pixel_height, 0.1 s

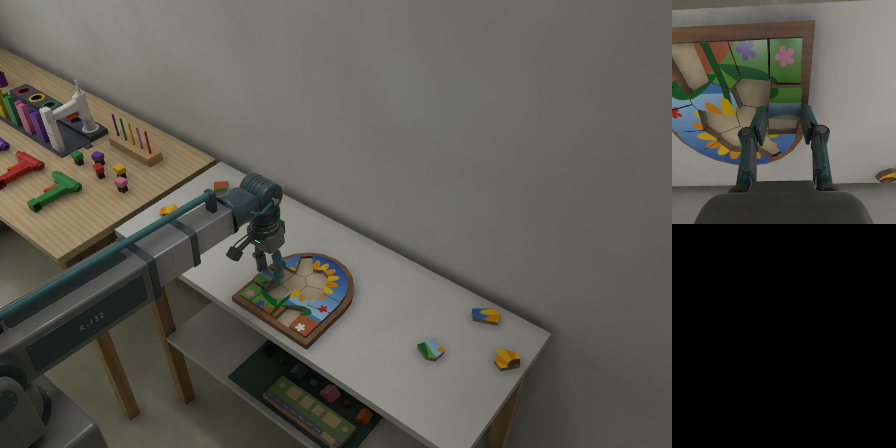R -174 1070 1055, 0 100 0, -78 0 63, 42. Base. Camera 1116, -1 66 75, 100 2 0

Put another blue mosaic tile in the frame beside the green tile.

R270271042500500500496
